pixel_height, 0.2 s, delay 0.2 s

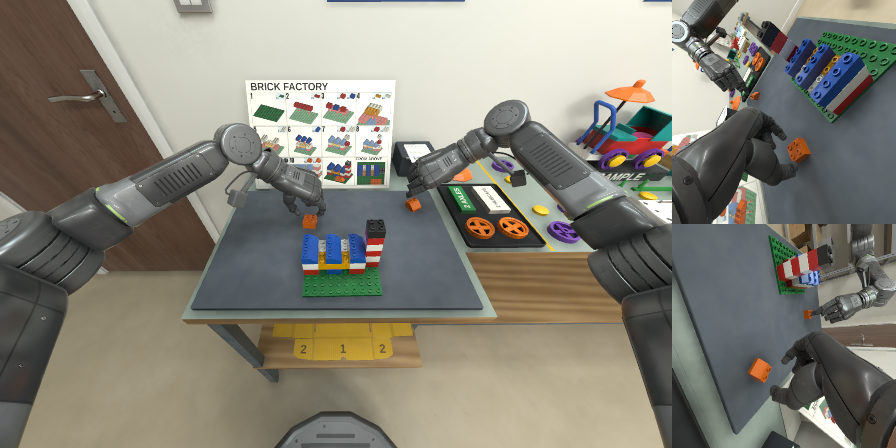R 217 364 474, -16 86 48, -88 9 -46, 23, tips 15 20 124, 15 74 125, 6 43 74, -10 41 66, -22 39 60. L -69 380 408, 2 97 26, -100 0 8, 23, tips 15 -20 124, 15 -74 125, 7 -43 74, -10 -40 66, -21 -39 59. Base. Head 0 34. Camera 435, 0 72 70, 100 0 0

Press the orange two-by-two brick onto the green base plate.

R417190072500500500501t500500500i500499500m500500500r500500499l500500500 L308217034500501500496t500495500i500504500m500500499r500500500l500499499 B500500500
